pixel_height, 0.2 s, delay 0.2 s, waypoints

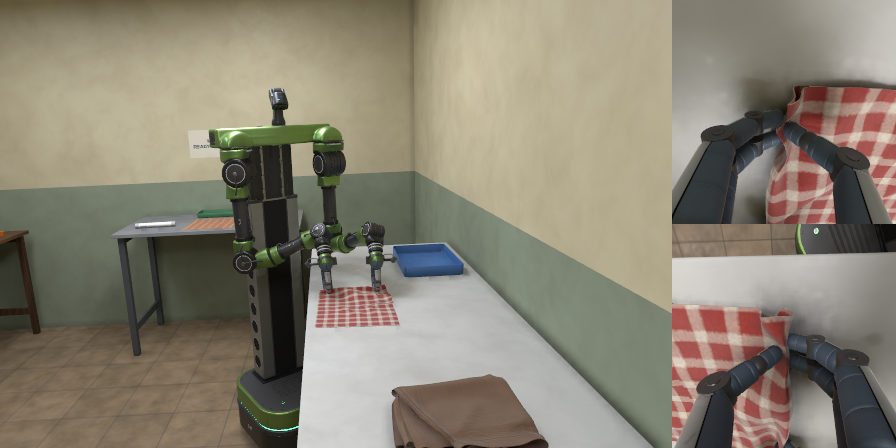R -60 685 1916, 6 100 -6, -11 7 99, 4, tips 0 -10 143, 12 11 145, -12 11 145. L 140 685 1918, 1 100 -7, 3 -7 -100, 0, tips 0 8 142, 12 -9 145, -12 -9 145. Base. Camera 709, -1 21 98, 100 4 0

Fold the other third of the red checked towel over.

R328288026500500500523t500488502i500512502m500511502 L376286025498500500525t500514503i500488502m500488502 B500500500
